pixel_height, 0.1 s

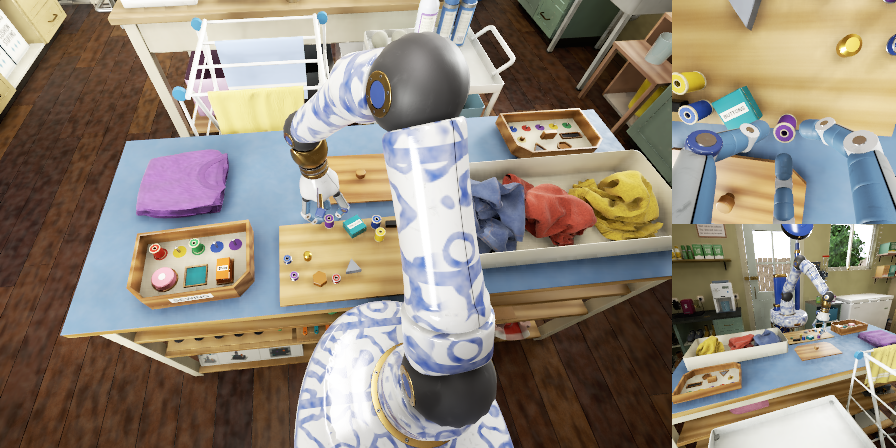R -21 671 462, 16 99 -6, -90 17 41, 34, tips 0 -25 147, 22 13 147, -22 12 147. Base. Camera 737, 0 84 54, 100 0 0

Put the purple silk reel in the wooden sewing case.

R327214057500500500501t500500500i500500500m500500500 B500500500
